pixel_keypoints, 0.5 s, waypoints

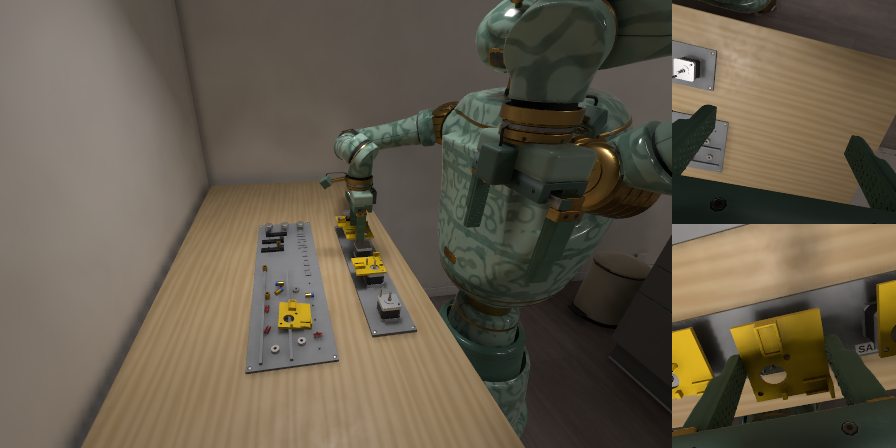R 57 13 856, -1 88 47, -17 -46 87, 67. L 196 20 372, -1 88 47, 17 46 -87, 110. Base. Camera 495, 1 -88 -47

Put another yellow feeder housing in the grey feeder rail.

R522451507523521513516502501 L694371499 B500500500
